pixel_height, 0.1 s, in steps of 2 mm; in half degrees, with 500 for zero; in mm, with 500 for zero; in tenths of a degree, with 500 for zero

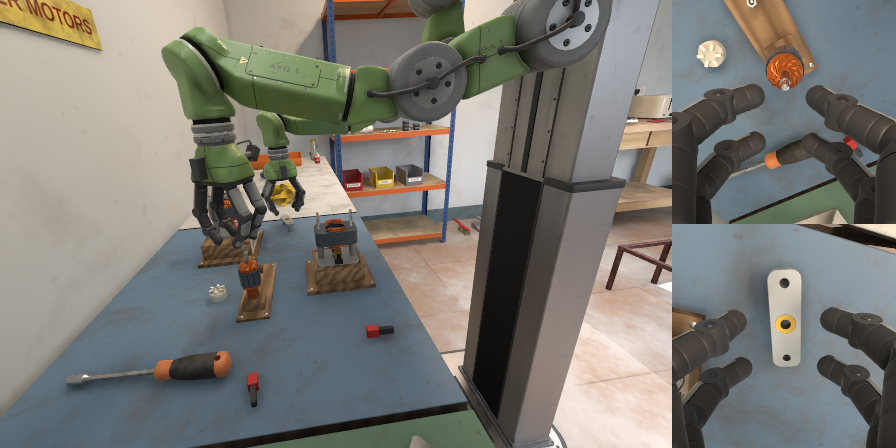R -172 287 878, 0 100 0, 92 0 39, 47, tips 18 -31 146, 18 32 146, -18 32 146, -18 -32 146. L -182 194 466, 0 100 0, 90 0 -43, 26, tips 18 21 147, 18 -21 146, -18 -21 146, -18 21 146. Base. Camera 1174, -2 37 93, 100 6 0

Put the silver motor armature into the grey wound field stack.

R284207443500500500501t500499500i500500500m500500500r500500500 L234237487500499500499t500500499i500500500m500500500r500500500 B500500500
